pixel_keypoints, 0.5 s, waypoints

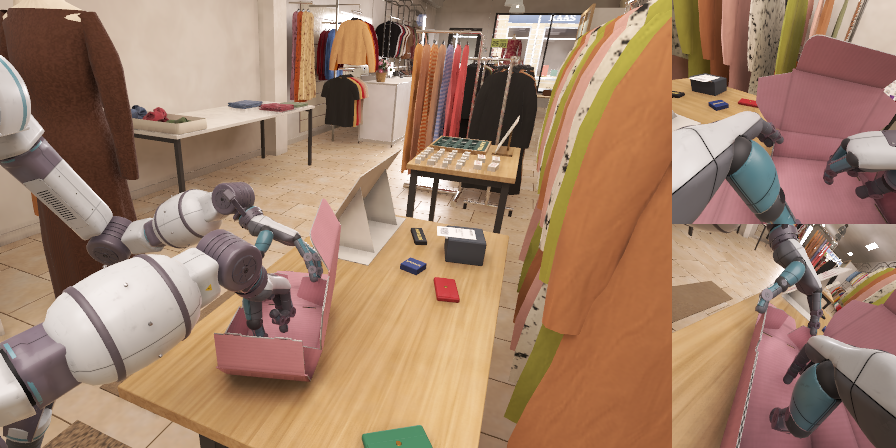R -127 226 860, 9 94 33, 41 -34 85, 27, tips 23 27 153, 21 94 155, 9 54 93. L -123 127 984, 9 93 -35, -99 5 -12, 119, tips 22 23 146, 31 -129 153, 5 -136 151. Base. Camera 581, 4 -92 -38

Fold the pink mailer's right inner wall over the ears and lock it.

R407518408422613416431589429t499495501i500500501m500500500 L445508500417582500476577500t500490504i499508503m501507503 B500500500
